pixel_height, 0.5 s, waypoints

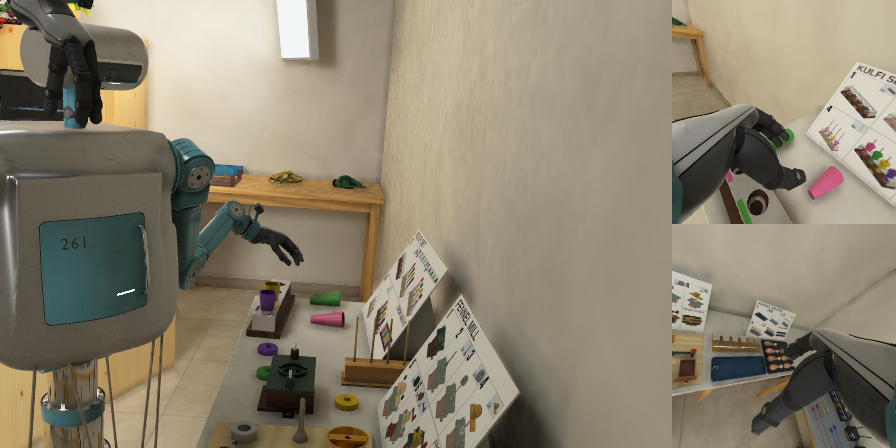R -323 51 784, 0 100 0, 71 0 -71, 96, tips 15 -12 123, 21 106 124, 4 106 125. L -89 500 1755, 67 62 -40, -43 -12 -90, 50, tips 15 -14 124, 21 -79 126, 4 -79 125. Base. Camera 662, 1 21 98, 100 -7 0

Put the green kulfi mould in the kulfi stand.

R069108611 L319264137522475560501t500501500i500500500m500501500 B500500500
